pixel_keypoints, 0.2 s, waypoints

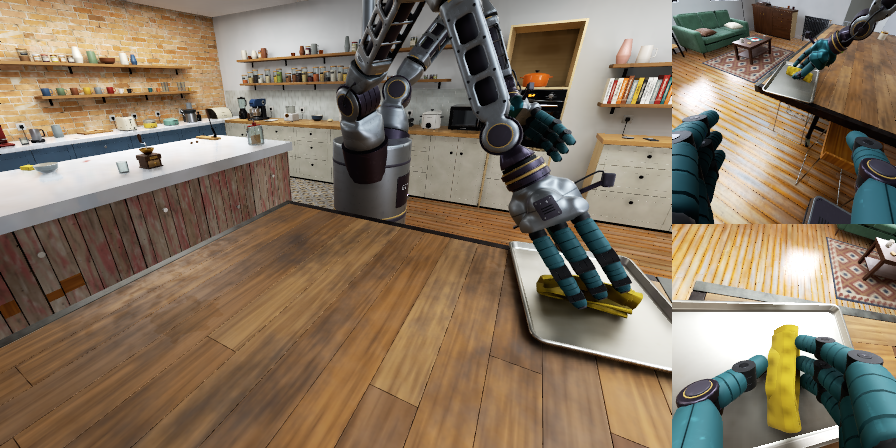R 517 117 625, 48 87 -9, -47 17 -87, 43, tips 0 -41 231, 37 29 233, 0 30 234, -37 40 235. L 654 -270 1057, -9 81 -58, -100 -8 4, 202, tips 0 120 232, 37 -117 234, 0 -117 234, -37 -117 234. Camera 1507, -2 -91 -42

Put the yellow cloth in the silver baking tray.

R721507500750579490755591511t500515496i500497499m500498500r500482495 L680349500656378500722385500
